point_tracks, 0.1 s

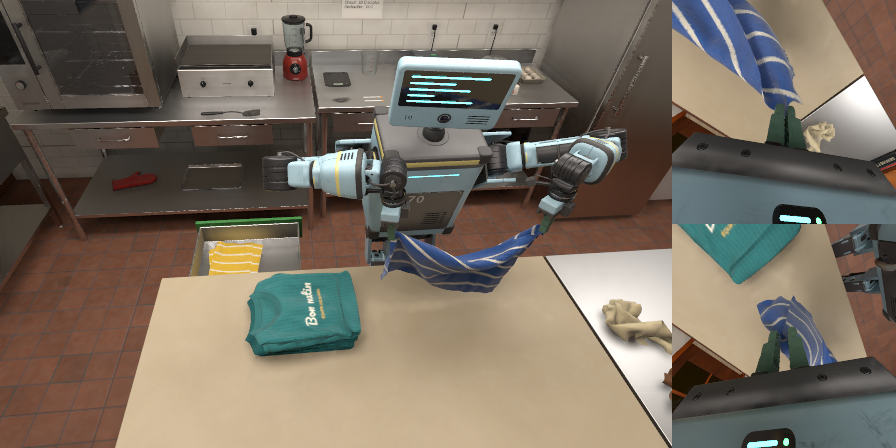R 162 28 1184, 8 74 66, 25 -66 71, 13. L 621 12 1220, -2 75 66, 78 -41 48, 2. Base. Camera 2004, 3 -75 -67
0: (391.8, 200.2, 1.105)
1: (390.2, 236.5, 1.173)
2: (392.0, 228.8, 1.196)
10: (558.6, 194.9, 1.141)
11: (545.4, 225.5, 1.226)
12: (541.5, 228.6, 1.215)
base: (0.000, 0.000, 0.000)

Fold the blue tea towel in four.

0: (392.5, 190.8, 1.083)
1: (390.6, 227.5, 1.154)
2: (391.5, 221.4, 1.173)
10: (563.8, 183.8, 1.129)
11: (550.2, 215.8, 1.212)
12: (546.2, 218.2, 1.203)
